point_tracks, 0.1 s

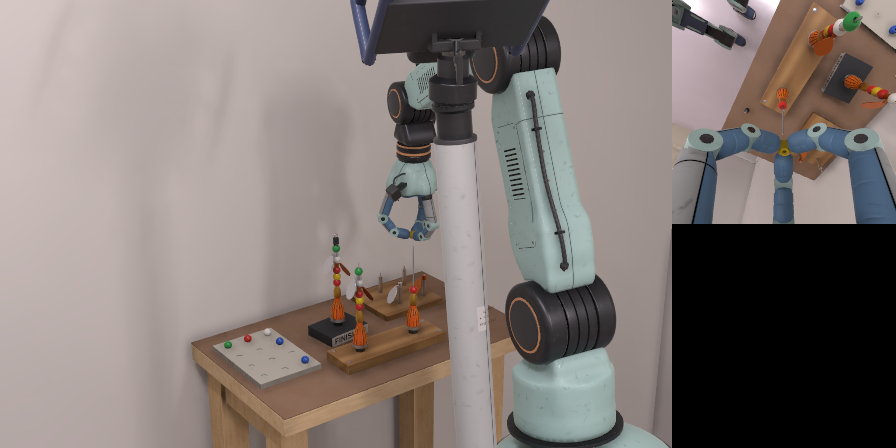R 138 25 1940, 2 93 36, -56 -29 77, 9, tips 0 -13 132, 11 6 132, -11 6 132. Base. Camera 937, -2 -93 -36
0: (413.0, 173.5, 1.896)
1: (417.6, 239.7, 1.928)
2: (407.4, 234.7, 1.951)
3: (0.000, -0.013, 0.132)
4: (0.011, 0.006, 0.132)
5: (-0.011, 0.006, 0.132)
base: (0.000, 0.000, 0.000)

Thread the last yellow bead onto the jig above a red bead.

0: (412.9, 174.9, 1.897)
1: (416.0, 240.2, 1.933)
2: (409.0, 236.8, 1.948)
3: (0.000, -0.011, 0.130)
4: (0.007, 0.004, 0.129)
5: (-0.008, 0.005, 0.129)
